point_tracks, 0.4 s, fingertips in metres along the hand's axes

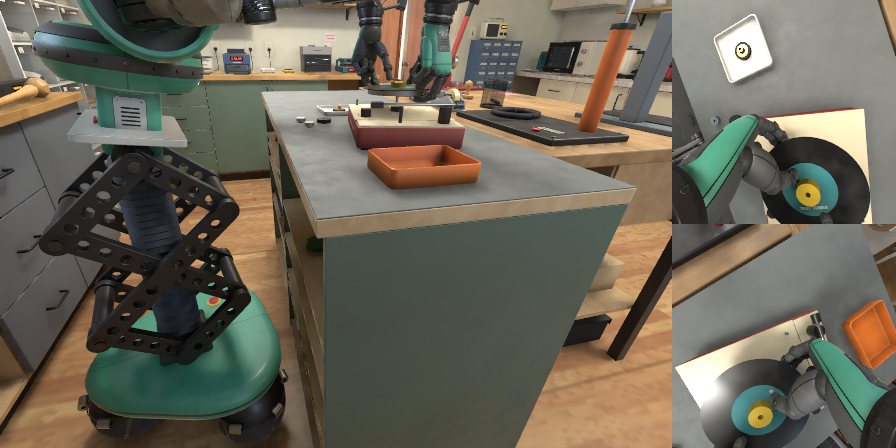R 190 -320 784, -38 36 85, 37 90 -21, 34, tips 15 22 124, 23 71 126, 7 71 125, -10 40 66, -22 39 59. L 124 -372 878, 35 92 -17, 40 -31 -86, 34, tips 15 -22 124, 24 -71 125, 6 -71 125, -10 -40 66, -22 -39 59. Base. Camera 1057, 1 -88 -47
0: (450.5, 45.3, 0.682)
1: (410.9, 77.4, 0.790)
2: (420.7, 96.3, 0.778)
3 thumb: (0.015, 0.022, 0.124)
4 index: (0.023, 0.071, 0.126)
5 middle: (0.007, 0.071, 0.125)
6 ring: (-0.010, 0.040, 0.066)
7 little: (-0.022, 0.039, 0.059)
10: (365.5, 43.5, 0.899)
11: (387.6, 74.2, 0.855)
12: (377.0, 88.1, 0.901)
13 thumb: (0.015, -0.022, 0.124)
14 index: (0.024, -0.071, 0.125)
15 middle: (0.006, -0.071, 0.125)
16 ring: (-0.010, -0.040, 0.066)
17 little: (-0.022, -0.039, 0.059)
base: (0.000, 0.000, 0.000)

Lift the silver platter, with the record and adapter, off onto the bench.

0: (442.3, 33.2, 0.677)
1: (404.0, 67.4, 0.785)
2: (412.9, 85.1, 0.774)
4 index: (0.024, 0.070, 0.125)
5 middle: (0.006, 0.066, 0.124)
7 little: (-0.021, 0.039, 0.059)
10: (360.1, 33.8, 0.889)
11: (381.3, 64.9, 0.846)
12: (372.4, 77.8, 0.887)
14 index: (0.023, -0.064, 0.124)
15 middle: (0.006, -0.066, 0.124)
16 ring: (-0.010, -0.040, 0.065)
17 little: (-0.021, -0.039, 0.059)
base: (0.000, 0.000, -0.001)
